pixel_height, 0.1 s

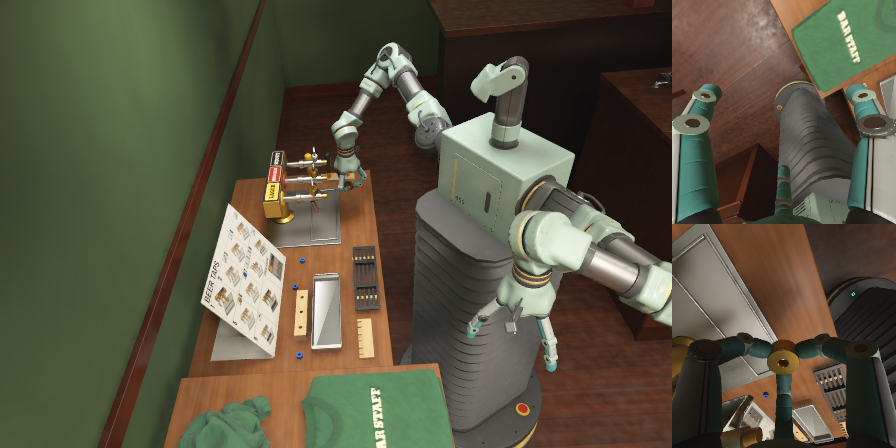R -39 1057 1448, -1 100 0, 57 1 -82, 28, tips 0 -23 131, 19 11 132, -18 10 132. L 274 753 547, 0 100 0, -100 0 3, 142, tips 0 82 147, 71 -41 147, -71 -41 147. Base. Camera 1204, -5 65 76, 100 8 0

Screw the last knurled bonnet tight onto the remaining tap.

R338170200500475500485t500506497i491495495m509496495 L515330451500500500500 B500500500
